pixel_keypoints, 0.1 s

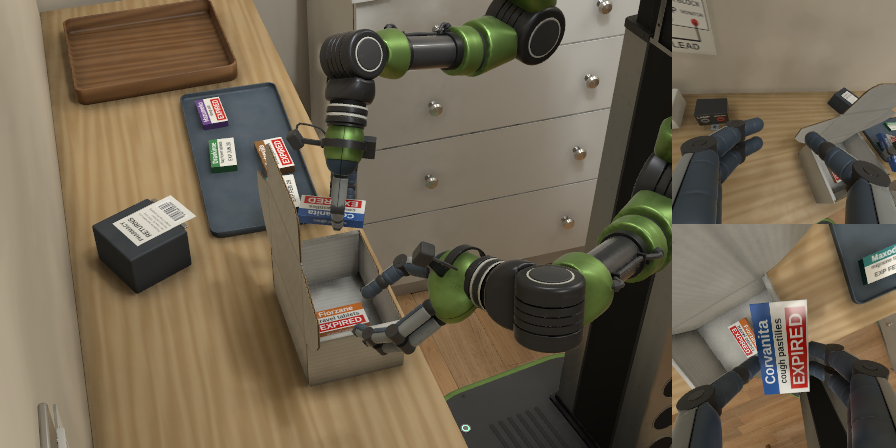R 6 -25 1522, -5 77 64, 10 -63 77, 47, tips 0 -32 145, 12 32 146, -12 32 146. L 42 105 1190, -83 32 46, 7 -76 65, 45, tips 0 32 145, 12 -30 147, -12 -30 147. Base. Camera 1114, -2 -77 -64

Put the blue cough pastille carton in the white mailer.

R512408478509523482505490475t500510498i500492498m500491498 L623586500536595501533665499t500500500i500500500m500500500 B500500500
